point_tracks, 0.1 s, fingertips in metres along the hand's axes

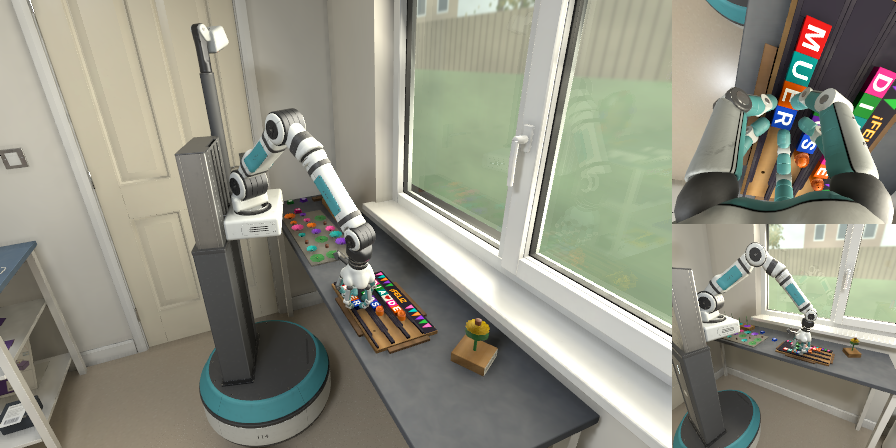R 64 241 1214, -1 82 58, 97 16 -20, 39, tips 0 -27 147, 26 -9 147, 16 22 147, -17 22 147, -26 -8 146. Base. Camera 776, -6 -90 -42
0: (356.8, 270.1, 1.145)
1: (346.1, 296.1, 1.220)
2: (364.1, 299.7, 1.208)
3 thumb: (0.000, -0.027, 0.147)
4 index: (0.026, -0.009, 0.147)
5 middle: (0.016, 0.022, 0.147)
6 ring: (-0.017, 0.022, 0.147)
7 little: (-0.026, -0.008, 0.146)
base: (0.000, 0.000, 0.000)

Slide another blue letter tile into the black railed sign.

0: (356.5, 268.2, 1.143)
1: (346.4, 294.4, 1.218)
2: (363.0, 297.8, 1.207)
3 thumb: (0.000, -0.024, 0.145)
4 index: (0.022, -0.007, 0.145)
5 middle: (0.014, 0.019, 0.145)
6 ring: (-0.014, 0.019, 0.145)
7 little: (-0.023, -0.007, 0.145)
